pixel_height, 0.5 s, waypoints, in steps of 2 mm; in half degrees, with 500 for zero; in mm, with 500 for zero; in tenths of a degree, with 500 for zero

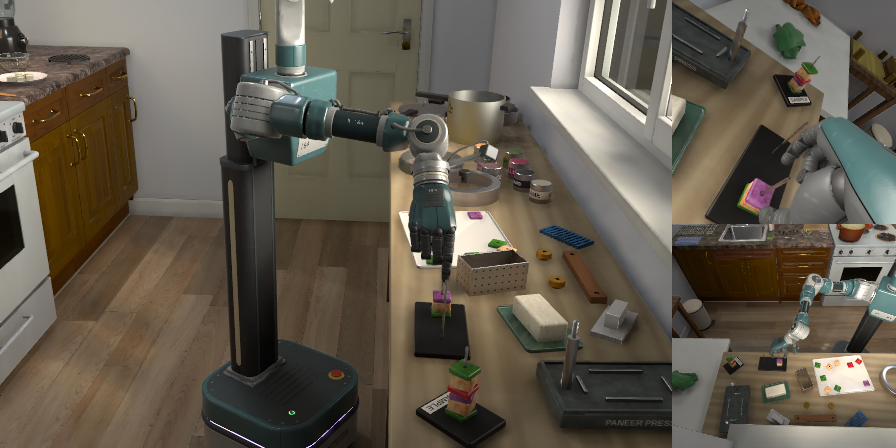R 191 535 1109, 10 99 -1, -8 0 -100, 30, tips 16 16 125, 15 79 125, 6 44 74, -10 40 66, -21 39 60. Base. Camera 1500, 0 38 92, 100 -1 0

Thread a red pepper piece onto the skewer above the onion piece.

R444218508499501501499t500499500i500498500m500500500r500500501l501499500 B500500500
